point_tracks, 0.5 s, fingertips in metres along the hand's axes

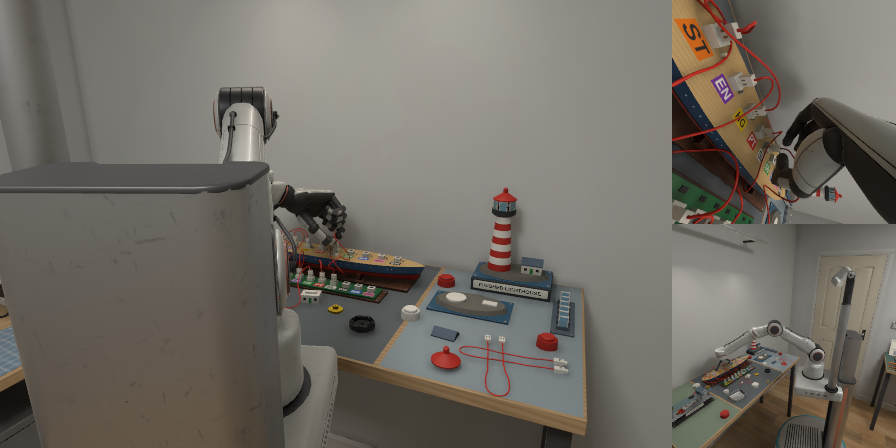R 10 48 1360, 68 73 -8, 44 -32 84, 5, tips 24 47 155, 25 87 156, 9 61 103, -14 58 89, -31 56 81. Base. Camera 534, -2 -96 -29
0: (310.8, 209.5, 1.369)
1: (336.7, 241.2, 1.349)
2: (340.5, 238.2, 1.370)
3 thumb: (0.024, 0.047, 0.155)
4 index: (0.025, 0.087, 0.156)
5 middle: (0.009, 0.061, 0.103)
6 ring: (-0.014, 0.058, 0.089)
7 little: (-0.031, 0.056, 0.081)
base: (0.000, 0.000, 0.000)

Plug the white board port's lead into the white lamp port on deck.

0: (310.9, 209.4, 1.371)
1: (337.0, 240.8, 1.353)
2: (340.0, 238.4, 1.370)
3 thumb: (0.024, 0.052, 0.155)
4 index: (0.026, 0.081, 0.156)
5 middle: (0.009, 0.062, 0.105)
6 ring: (-0.014, 0.058, 0.093)
7 little: (-0.030, 0.055, 0.084)
